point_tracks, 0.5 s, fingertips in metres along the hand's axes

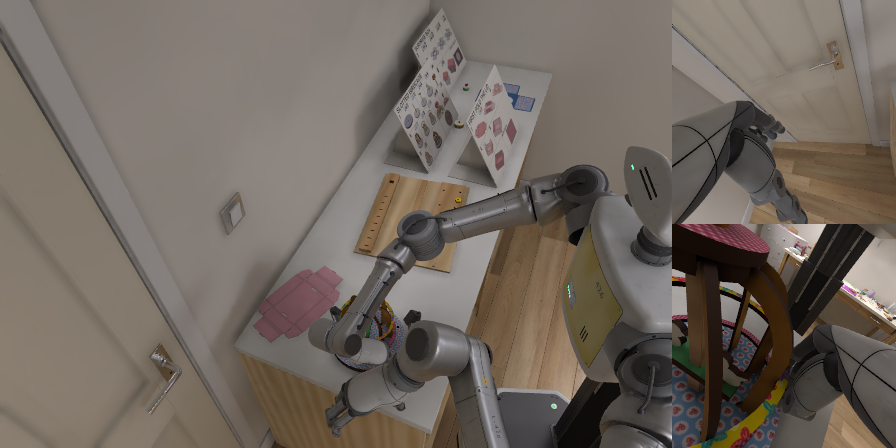R 113 380 1371, 13 58 81, 99 2 -17, 9, tips 16 35 134, 26 60 135, 7 60 135, -11 47 60. L 57 340 908, 7 68 73, 97 -21 9, 104, tips 9 10 133, 25 -112 135, 6 -113 135, -11 -113 131. Base. Camera 1310, -7 -68 -73
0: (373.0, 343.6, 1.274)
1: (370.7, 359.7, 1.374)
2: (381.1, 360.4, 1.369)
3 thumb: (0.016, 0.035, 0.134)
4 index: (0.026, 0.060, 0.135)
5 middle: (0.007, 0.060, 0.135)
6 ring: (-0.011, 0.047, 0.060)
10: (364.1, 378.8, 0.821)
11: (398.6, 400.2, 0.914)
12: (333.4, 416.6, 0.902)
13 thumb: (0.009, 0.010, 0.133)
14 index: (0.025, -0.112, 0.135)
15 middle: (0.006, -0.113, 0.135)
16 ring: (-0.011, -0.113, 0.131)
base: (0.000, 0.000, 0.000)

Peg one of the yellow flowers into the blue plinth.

0: (373.2, 344.0, 1.277)
1: (372.4, 360.2, 1.375)
2: (379.6, 360.7, 1.372)
3 thumb: (0.016, 0.059, 0.125)
4 index: (0.024, 0.049, 0.130)
5 middle: (0.006, 0.047, 0.128)
10: (364.0, 378.7, 0.821)
11: (398.5, 400.2, 0.914)
12: (333.3, 416.5, 0.902)
